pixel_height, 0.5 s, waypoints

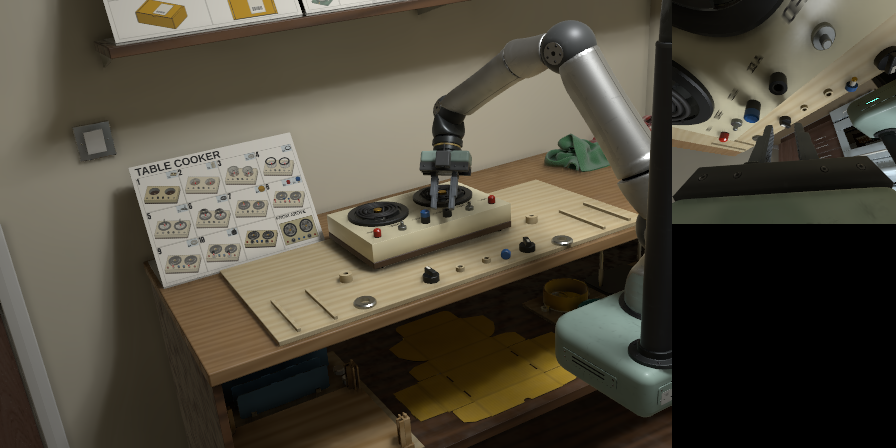R 181 559 1492, -20 83 -53, 94 2 -33, 29. Base. Camera 690, -4 36 93, 99 11 0

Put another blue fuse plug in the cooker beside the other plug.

R468218101565499480500 B500500500
